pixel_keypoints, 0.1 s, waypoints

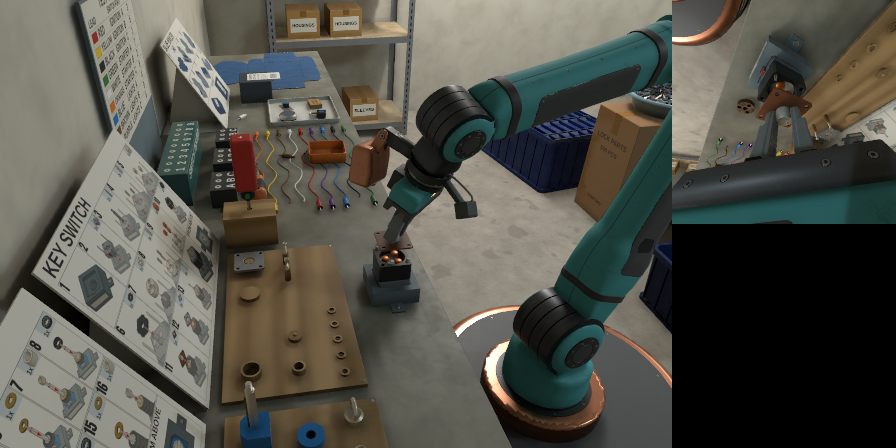R 100 12 860, -28 67 68, -59 44 -68, 18. Camera 596, -1 -84 -54

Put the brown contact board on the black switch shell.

R586443509561515501555523515
